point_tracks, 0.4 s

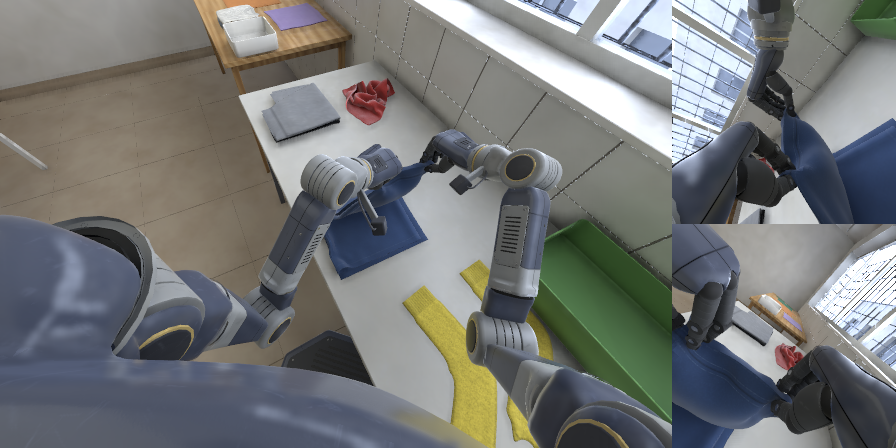R 226 -151 620, -18 16 97, -41 -91 7, 0, tips 16 36 124, 22 53 126, 2 48 126, -13 47 121, -28 49 109. L 104 -102 588, 6 8 100, -82 57 1, 0, tips 16 -36 125, 21 -51 126, 8 -50 127, -13 -47 122, -27 -49 109. Base. Head 17 59. Camera 1430, 0 -51 -86
0: (457.3, 139.1, 0.503)
1: (427.2, 166.2, 0.619)
2: (423.7, 159.0, 0.620)
3: (0.016, 0.036, 0.124)
4: (0.022, 0.053, 0.126)
5: (0.002, 0.048, 0.126)
6: (-0.013, 0.047, 0.121)
7: (-0.028, 0.049, 0.109)
10: (385.9, 164.3, 0.469)
11: (375.3, 182.5, 0.588)
12: (382.2, 177.7, 0.588)
13: (0.016, -0.036, 0.125)
14: (0.021, -0.051, 0.126)
15: (0.008, -0.050, 0.127)
16: (-0.013, -0.047, 0.122)
17: (-0.027, -0.049, 0.109)
base: (0.000, 0.000, 0.000)
head: (0.295, 1.028)

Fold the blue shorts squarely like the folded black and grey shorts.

0: (459.3, 139.7, 0.500)
1: (428.6, 166.8, 0.615)
2: (425.1, 159.6, 0.617)
3: (0.019, 0.067, 0.109)
4: (0.019, 0.030, 0.116)
5: (0.005, 0.038, 0.120)
6: (-0.013, 0.046, 0.121)
10: (387.4, 165.4, 0.465)
11: (376.4, 183.4, 0.584)
12: (383.4, 178.5, 0.584)
13: (0.019, -0.070, 0.108)
14: (0.020, -0.032, 0.116)
15: (0.005, -0.037, 0.120)
16: (-0.013, -0.047, 0.121)
17: (-0.027, -0.050, 0.109)
